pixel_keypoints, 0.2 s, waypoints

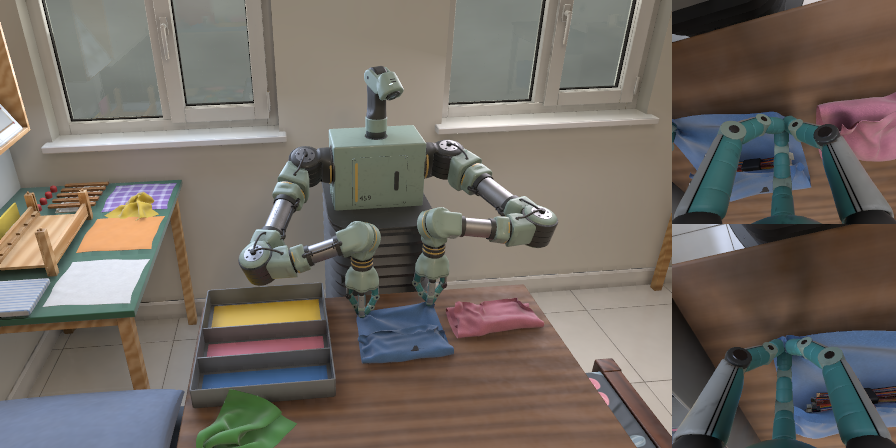R 72 244 1582, 2 88 47, 82 25 -51, 1, tips 0 -8 147, 8 6 146, -6 4 147. L 260 209 1574, 2 88 47, 92 -20 34, 0, tips 0 6 147, 7 -4 141, -5 -7 148. Base. Camera 973, -2 -88 -47

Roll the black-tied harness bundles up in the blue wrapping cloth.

R527571494519621498535628491t500525483i470482475m530482473 L595556500596608501588612499t500486492i498501498m517513489 B500500500
